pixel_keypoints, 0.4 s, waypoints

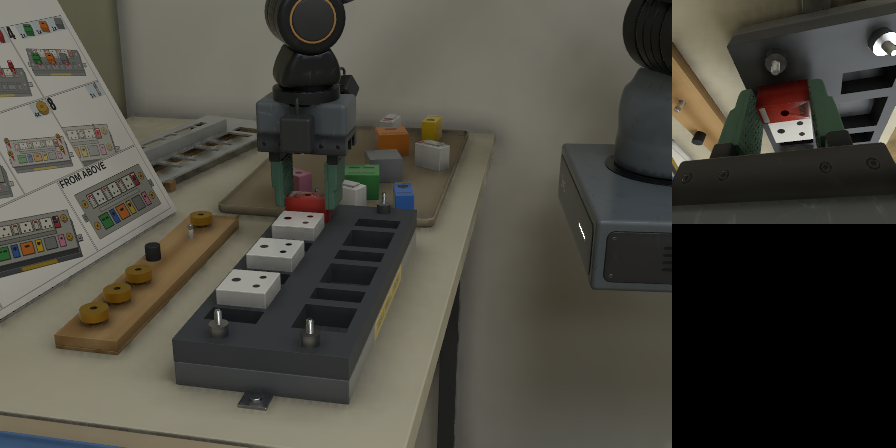R -29 -34 981, 1 94 35, 97 7 -22, 44. Base. Camera 381, -1 -94 -35

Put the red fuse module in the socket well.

R469304504449465503497469505 B500500500
